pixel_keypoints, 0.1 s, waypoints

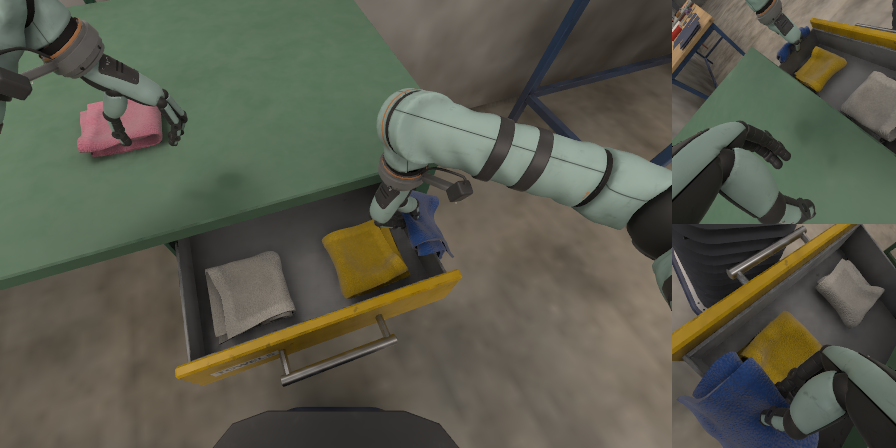R 115 -6 544, 53 26 80, -78 53 34, 5, tips 14 23 105, 19 40 105, 4 41 105. L -266 -123 466, -24 58 78, -91 15 -40, 46, tips 13 -10 104, 17 -68 105, 3 -69 105. Base. Head 0 45. Camera 1253, 0 -52 -86

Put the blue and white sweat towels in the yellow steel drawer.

R534457497567493505557501500t502532486i496481489m500490494 L290241521288364519334361515t500500500i500500500m500500500 B500500500 E500501
